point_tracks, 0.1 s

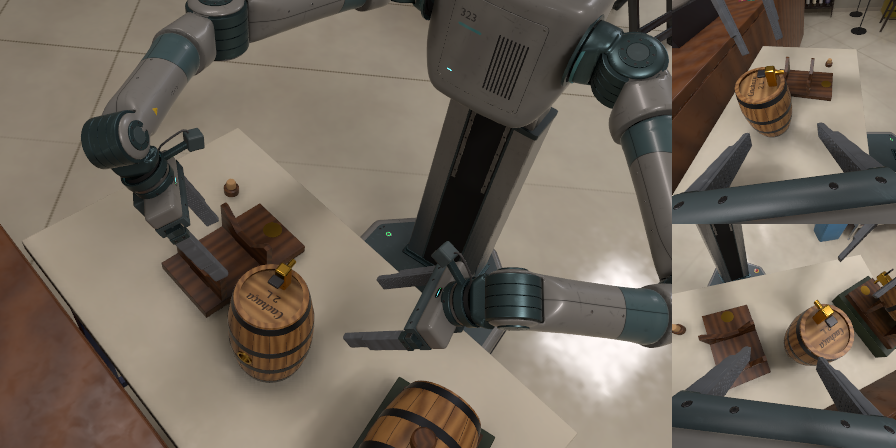R -201 33 1061, 37 57 74, 24 71 -66, 112. L 55 137 1029, -68 15 71, 46 -67 58, 112. Base. Camera 1101, 8 -62 -78
0: (172.0, 199.9, 0.973)
1: (208.0, 215.3, 1.105)
2: (217.3, 273.8, 1.017)
10: (428.8, 304.5, 0.944)
11: (386.5, 279.1, 1.067)
12: (351.1, 341.2, 0.991)
base: (0.000, 0.000, 0.000)

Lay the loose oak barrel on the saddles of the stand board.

0: (172.8, 228.8, 1.019)
1: (223.1, 243.3, 1.140)
2: (207.1, 304.8, 1.052)
10: (394.3, 322.4, 0.979)
11: (357.2, 295.9, 1.103)
12: (320.8, 357.1, 1.026)
